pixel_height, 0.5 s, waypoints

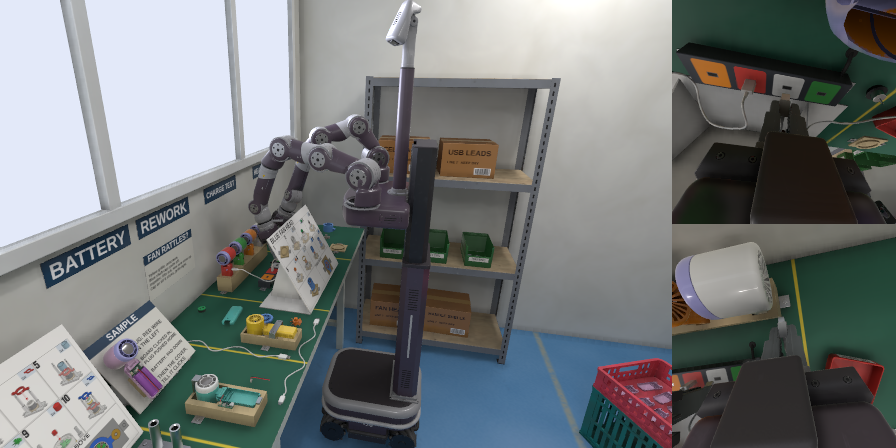R -276 649 1649, -43 90 10, 20 -1 98, 11. L -233 666 1477, 34 94 -8, 22 0 98, 15. Base. Camera 744, 1 33 94, 100 -2 0

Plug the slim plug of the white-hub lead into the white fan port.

R273235095500500500489 L277255073500500500485 B500500500
